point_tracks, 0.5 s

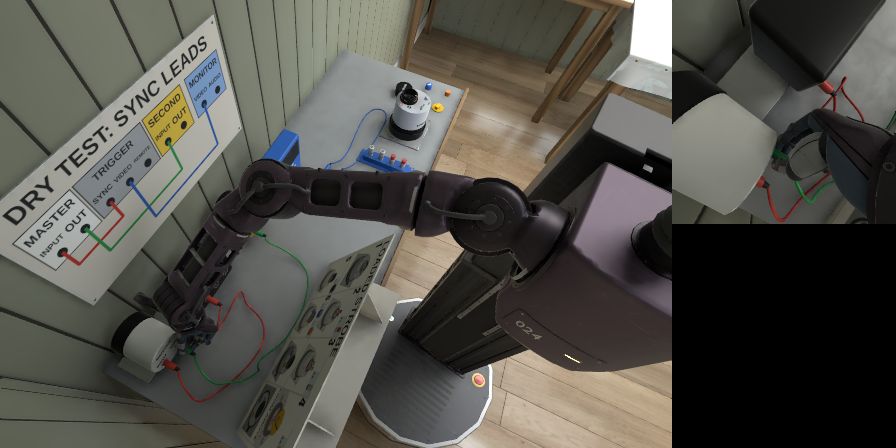R -318 264 772, -37 88 30, 31 -18 93, 7, tips 11 29 104, 19 48 105, 6 50 105, -8 36 47, -18 35 42. Base. Camera 1644, 5 -49 -87
0: (200.0, 300.9, 0.736)
1: (181.0, 350.3, 0.759)
2: (190.0, 343.8, 0.785)
3: (0.011, 0.029, 0.104)
4: (0.019, 0.048, 0.105)
5: (0.006, 0.050, 0.105)
6: (-0.008, 0.036, 0.047)
7: (-0.018, 0.035, 0.042)
base: (0.000, 0.000, 0.000)

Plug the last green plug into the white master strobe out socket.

0: (196.5, 299.2, 0.737)
1: (178.6, 347.7, 0.763)
2: (185.2, 343.0, 0.781)
3: (0.015, 0.047, 0.097)
4: (0.018, 0.038, 0.101)
5: (0.005, 0.041, 0.101)
6: (-0.009, 0.036, 0.047)
